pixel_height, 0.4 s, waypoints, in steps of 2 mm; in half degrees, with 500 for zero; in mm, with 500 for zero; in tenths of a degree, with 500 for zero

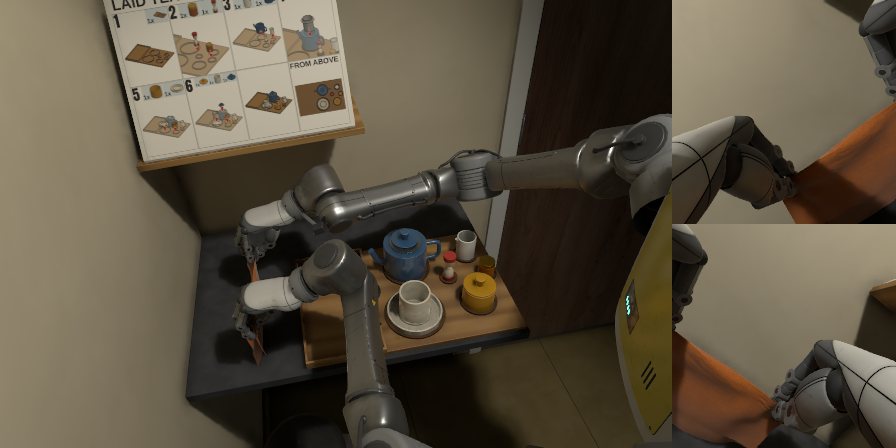R -269 733 726, -40 92 -6, -90 -40 -15, 0, tips 17 44 134, 26 53 135, 6 54 136, -11 51 131. L -244 736 543, -40 91 -4, 91 41 10, 0, tips 17 -43 135, 26 -54 136, 8 -55 137, -11 -51 131. Base. Camera 1744, -7 67 74, 99 11 0

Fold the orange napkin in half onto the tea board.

R272258492501500494500t506543474i491475485m499486492r500501500 L274327488500500494500t507454473i492525487m497517490r500499500
